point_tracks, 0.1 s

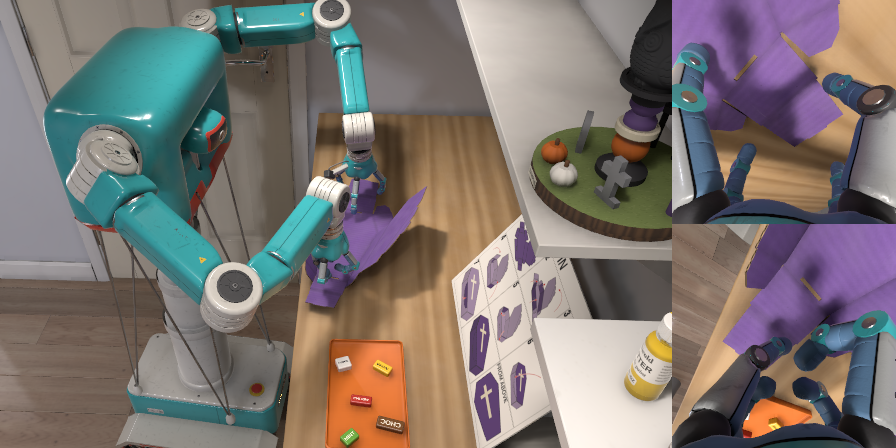R -15 108 1297, 0 75 66, 97 16 -18, 6, tips 0 0 123, 20 0 91, 0 20 90, -19 0 91. L 64 -94 1543, 6 59 81, -97 -16 19, 85, tips 0 50 123, 78 0 120, 0 -49 124, -80 0 119. Base. Camera 998, 1 -75 -66
0: (327.5, 231.9, 1.218)
1: (322.1, 271.9, 1.300)
2: (333.7, 274.0, 1.295)
3: (0.000, 0.000, 0.123)
4: (0.020, 0.000, 0.091)
5: (0.000, 0.020, 0.090)
6: (-0.019, 0.000, 0.091)
10: (358.5, 154.8, 1.446)
11: (340.0, 183.4, 1.553)
12: (379.8, 189.6, 1.533)
13: (0.000, 0.050, 0.123)
14: (0.078, 0.000, 0.120)
15: (0.000, -0.049, 0.124)
16: (-0.080, 0.000, 0.119)
base: (0.000, 0.000, 0.000)

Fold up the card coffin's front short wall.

0: (327.6, 231.7, 1.219)
1: (322.1, 271.7, 1.300)
2: (333.7, 273.8, 1.295)
3: (0.000, 0.001, 0.123)
4: (0.019, 0.000, 0.091)
5: (0.000, 0.019, 0.091)
6: (-0.019, 0.000, 0.092)
10: (360.3, 143.6, 1.454)
11: (339.0, 178.3, 1.549)
12: (382.1, 184.0, 1.527)
13: (0.000, 0.053, 0.123)
14: (0.094, 0.000, 0.110)
15: (0.000, -0.053, 0.123)
16: (-0.092, 0.000, 0.112)
